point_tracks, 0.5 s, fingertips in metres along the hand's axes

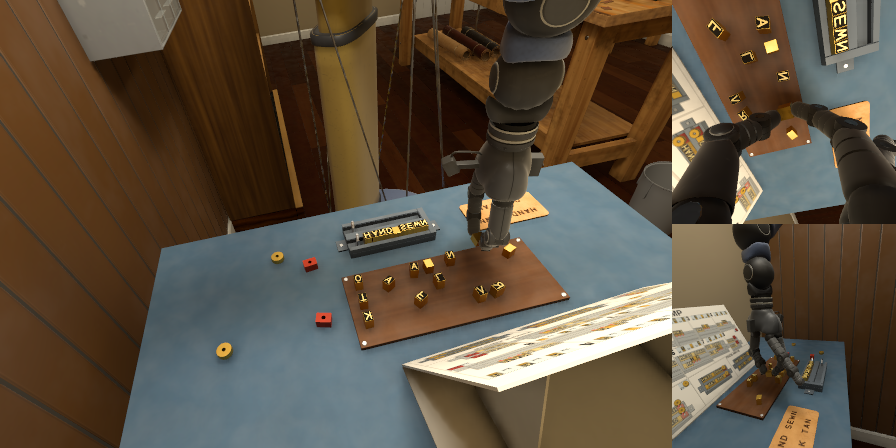R 251 16 609, 10 73 68, 13 -69 72, 65, tips 0 -16 177, 15 18 178, -15 125 156. Base. Camera 528, -10 -73 -68
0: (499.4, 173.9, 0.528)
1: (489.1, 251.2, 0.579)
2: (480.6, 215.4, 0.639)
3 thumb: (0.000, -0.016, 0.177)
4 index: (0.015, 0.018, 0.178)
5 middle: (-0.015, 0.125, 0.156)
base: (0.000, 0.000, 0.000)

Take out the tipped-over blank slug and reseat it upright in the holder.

0: (504.2, 196.0, 0.543)
1: (496.2, 265.8, 0.599)
2: (482.5, 236.1, 0.650)
3 thumb: (0.000, -0.011, 0.176)
4 index: (0.015, 0.010, 0.175)
5 middle: (-0.015, 0.127, 0.155)
